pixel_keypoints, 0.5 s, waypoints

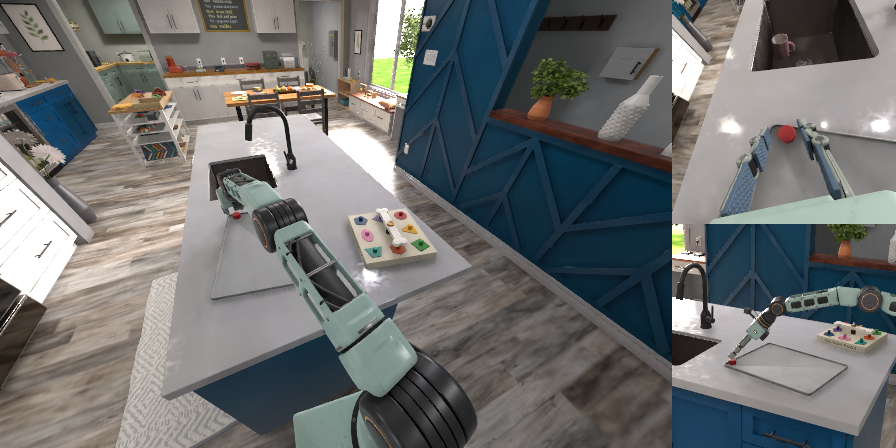R -431 -66 947, -38 24 89, 81 -38 45, 48. Base. Head -16 41. Camera 629, 0 -76 -65

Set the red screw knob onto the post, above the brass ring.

R399468516 B500500500
